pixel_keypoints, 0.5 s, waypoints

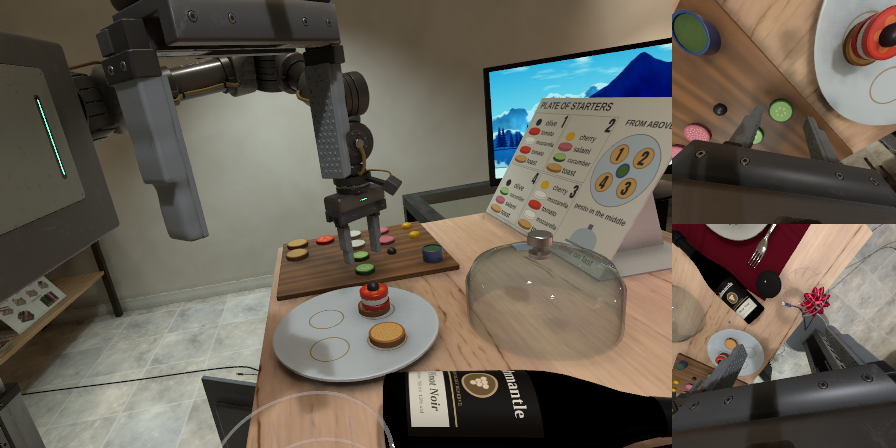R -37 -24 241, 15 94 30, -60 33 -73, 110. L 51 52 784, 15 94 30, -78 30 -55, 58. Base. Camera 349, -15 -94 -30

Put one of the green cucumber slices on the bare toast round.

R389114495 L517456511511556511540534511 B500500500
